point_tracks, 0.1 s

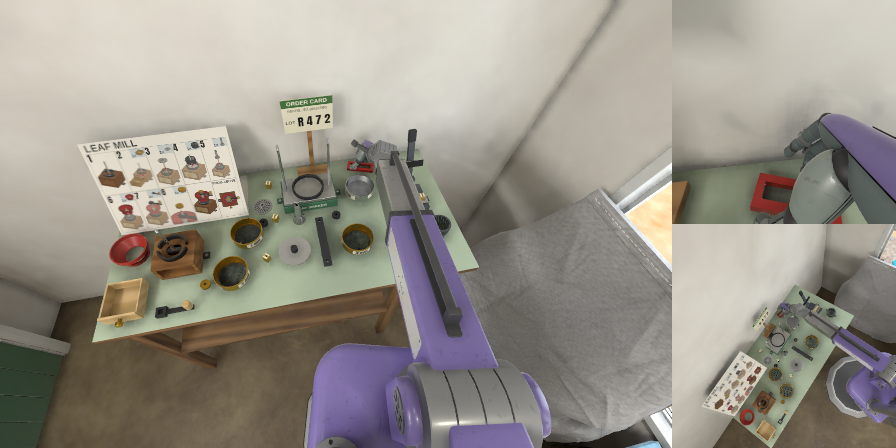R 74 -248 1120, -49 34 80, 31 -79 52, 42, tips 15 6 122, 15 90 122, 6 37 87, -9 31 78, -18 32 70. Base. Camera 842, 0 -55 -83
0: (372.8, 140.7, 1.024)
1: (352.0, 163.9, 1.104)
2: (356.5, 152.9, 1.137)
3: (0.015, 0.006, 0.122)
4: (0.015, 0.090, 0.122)
5: (0.006, 0.037, 0.087)
6: (-0.009, 0.031, 0.078)
7: (-0.018, 0.032, 0.070)
base: (0.000, 0.000, 0.000)

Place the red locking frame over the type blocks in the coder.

0: (372.4, 144.3, 1.038)
1: (352.2, 166.2, 1.120)
2: (356.0, 156.8, 1.148)
3: (0.015, 0.010, 0.122)
4: (0.015, 0.076, 0.123)
5: (0.007, 0.036, 0.087)
